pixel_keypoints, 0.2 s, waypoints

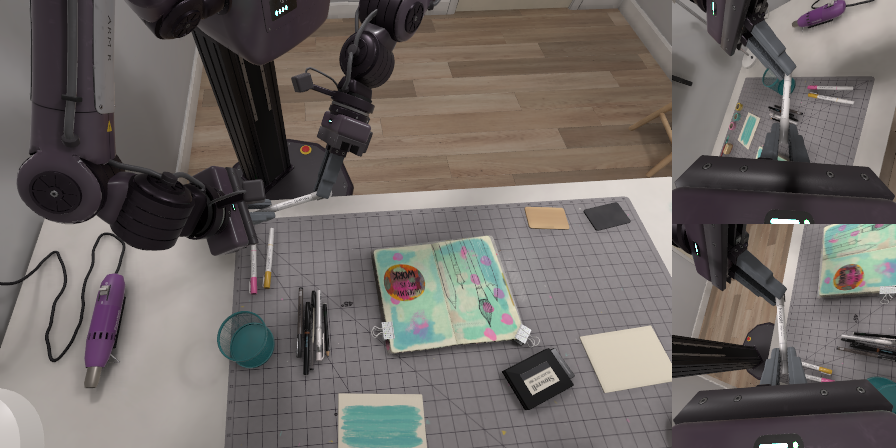R -115 -22 578, 39 -4 92, 32 94 -9, 10. L -22 -59 601, -33 91 26, -28 -36 89, 12. Camera 718, 1 -47 -88

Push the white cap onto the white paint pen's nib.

R378478503428468500432486502 L504343497478445488480450505
